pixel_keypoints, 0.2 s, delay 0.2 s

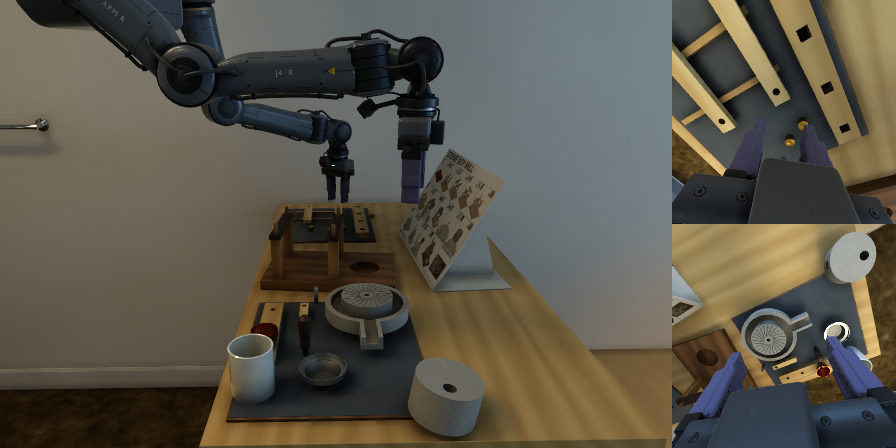R 133 -62 849, 1 95 32, -24 31 -92, 94. L 7 -85 1573, 1 95 32, 78 19 -60, 41. Base. Camera 528, -1 -95 -32

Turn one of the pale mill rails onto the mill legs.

R579339500 L501406529510461533493458523 B500500500
